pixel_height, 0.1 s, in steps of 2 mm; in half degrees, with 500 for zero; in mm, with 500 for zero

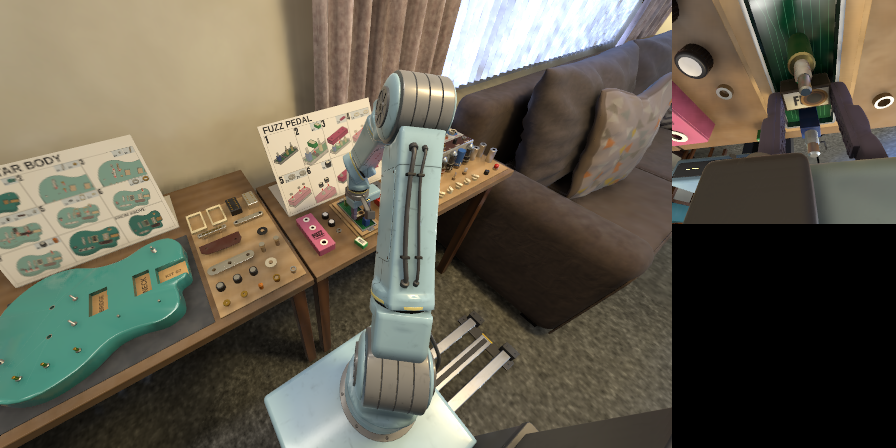R 64 606 606, 0 100 -1, 84 0 54, 37. Camera 1447, 0 73 68, 100 0 0

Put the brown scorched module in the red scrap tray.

R355214421500500500492
